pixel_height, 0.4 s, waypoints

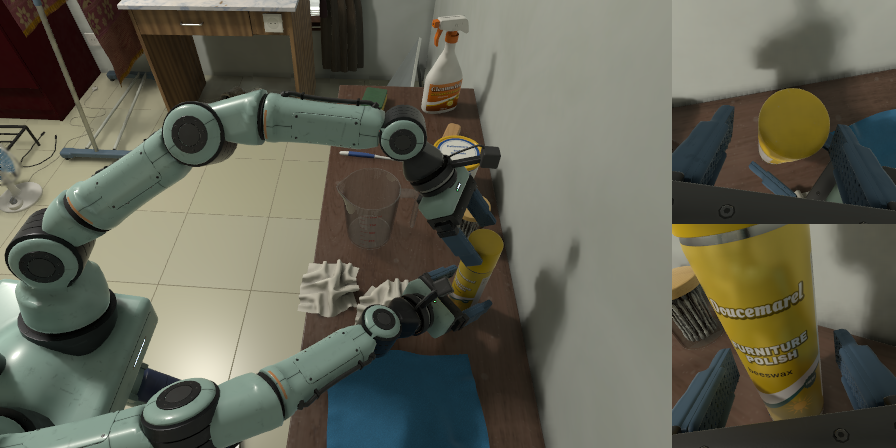R 225 702 410, 80 32 51, 54 1 -84, 80. L 218 560 424, 59 75 -30, -45 0 -89, 80. Camera 768, -2 77 63, 100 3 0

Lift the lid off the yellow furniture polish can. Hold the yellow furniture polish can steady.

R467285071500500499500 L479240204500500500500
